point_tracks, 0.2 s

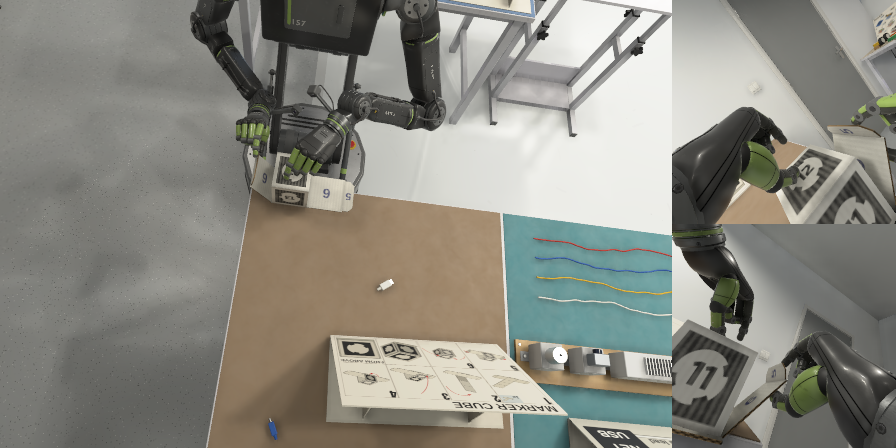R -200 -173 1136, -2 98 -19, 0 -19 -98, 23, tips 13 22 124, 15 75 126, 6 44 75, -10 41 66, -21 39 60. L -104 -123 1079, -50 73 48, 39 -31 87, 21, tips 15 -22 124, 15 -73 125, 6 -43 74, -10 -40 66, -21 -39 59. Base. Camera 1101, 12 -35 -93
0: (259.1, 111.3, 1.158)
1: (258.0, 158.1, 1.157)
2: (255.2, 152.4, 1.115)
3: (0.013, 0.022, 0.124)
4: (0.015, 0.075, 0.126)
5: (0.006, 0.044, 0.075)
6: (-0.010, 0.041, 0.066)
7: (-0.021, 0.039, 0.060)
10: (315.6, 131.6, 1.022)
11: (295.9, 170.6, 1.097)
12: (287.9, 174.1, 1.061)
13: (0.015, -0.022, 0.124)
14: (0.015, -0.073, 0.125)
15: (0.006, -0.043, 0.074)
16: (-0.010, -0.040, 0.066)
17: (-0.021, -0.039, 0.059)
base: (0.000, 0.000, 0.000)

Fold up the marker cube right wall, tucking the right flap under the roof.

0: (262.2, 113.2, 1.165)
1: (261.0, 159.6, 1.162)
2: (258.5, 154.2, 1.122)
3: (0.016, 0.022, 0.124)
4: (0.015, 0.073, 0.125)
5: (0.006, 0.043, 0.074)
10: (315.1, 133.7, 1.029)
11: (298.0, 171.2, 1.115)
12: (285.5, 177.0, 1.059)
13: (0.015, 0.001, 0.124)
